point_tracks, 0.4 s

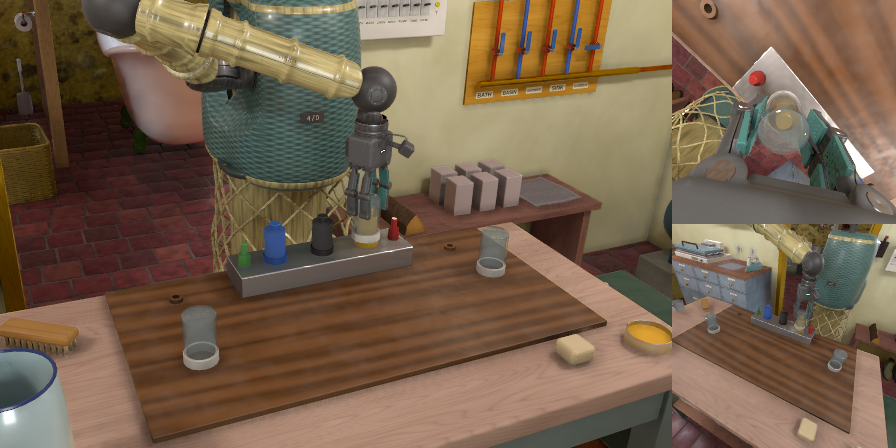R 63 -40 1479, -3 91 42, -57 33 -75, 53. Camera 731, 3 -91 -42
0: (369.6, 145.6, 1.429)
1: (376.3, 197.4, 1.506)
2: (356.8, 208.6, 1.451)

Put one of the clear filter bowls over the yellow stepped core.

0: (370.2, 147.4, 1.430)
1: (375.6, 199.8, 1.504)
2: (358.7, 209.6, 1.456)
